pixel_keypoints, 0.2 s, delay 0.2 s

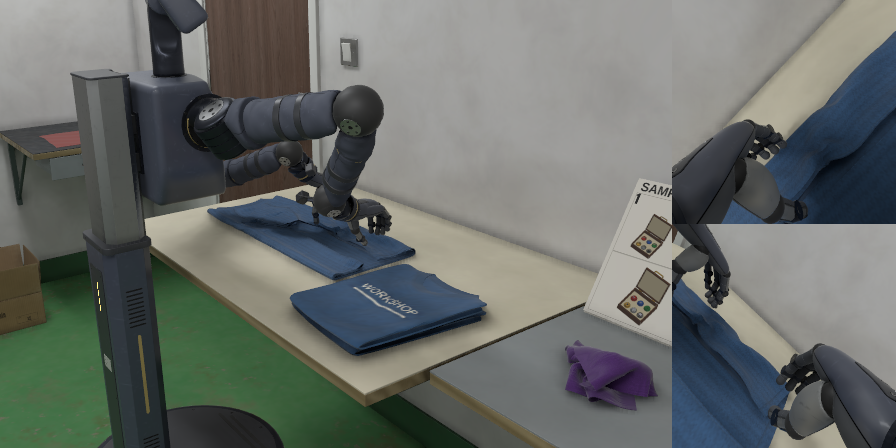R 80 27 1823, 26 76 60, 53 -63 56, 27, tips 15 26 124, 21 68 125, 4 68 125, -12 69 121, -28 71 109. L -13 -20 2062, 5 94 34, -92 17 -36, 72, tips 15 -3 125, 21 -91 125, 4 -90 126, -12 -90 122, -28 -91 109. Base. Camera 1489, -2 -95 -32

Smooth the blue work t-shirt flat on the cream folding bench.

R520458500t500500500m500500500r500500500l500500500 L495417499479482502515477494t500503500i500498500m500497500r500495500l500496498 B500500500
